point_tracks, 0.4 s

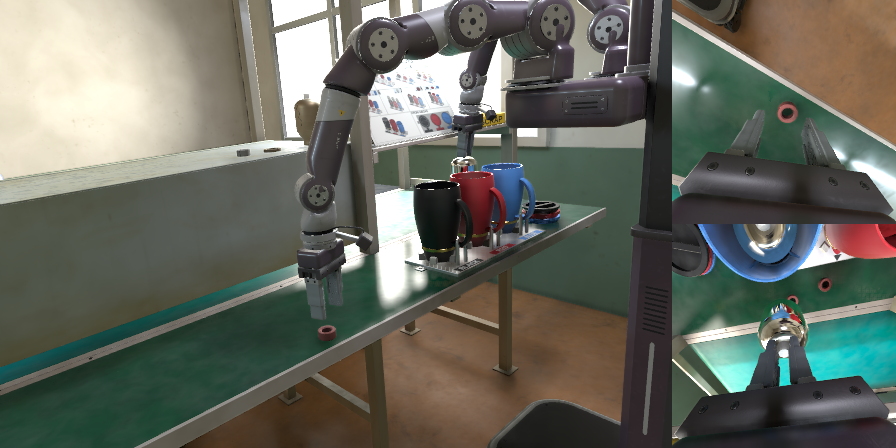R 405 -225 1498, -1 93 38, -76 24 -61, 18. L -17 157 913, 10 96 25, -50 27 -82, 53. Base. Camera 1197, -9 -96 -25
0: (467.8, 113.4, 1.453)
1: (466.7, 151.0, 1.509)
2: (459.6, 152.8, 1.486)
10: (319.5, 245.4, 0.883)
11: (316.1, 312.7, 0.883)
12: (335.7, 297.0, 0.944)
base: (0.000, 0.000, 0.000)

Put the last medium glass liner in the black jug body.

0: (462.2, 86.6, 1.379)
1: (460.8, 127.4, 1.434)
2: (454.3, 128.6, 1.414)
10: (319.7, 245.3, 0.883)
11: (316.2, 312.6, 0.883)
12: (335.8, 297.0, 0.944)
